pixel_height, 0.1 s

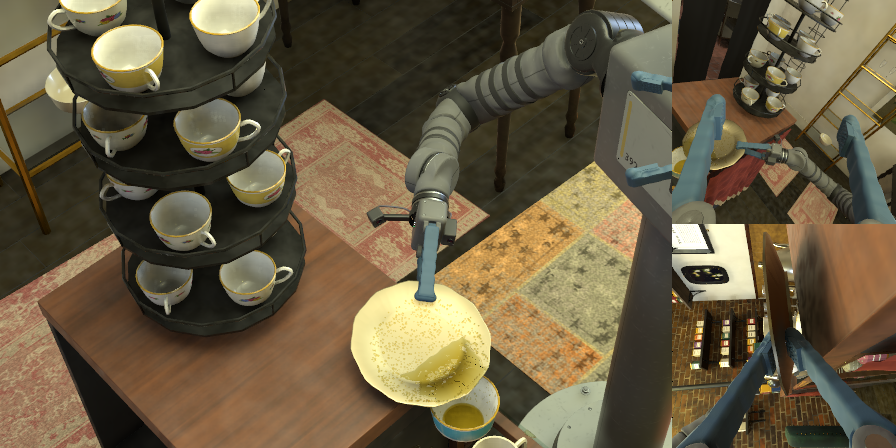R 54 1437 1108, -10 11 -99, -14 98 13, 2. L 325 1016 1043, -95 19 24, 17 -32 93, 124. Camera 1480, -5 75 66, 100 6 0

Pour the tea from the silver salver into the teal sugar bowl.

R424296043499500500498 L637127463
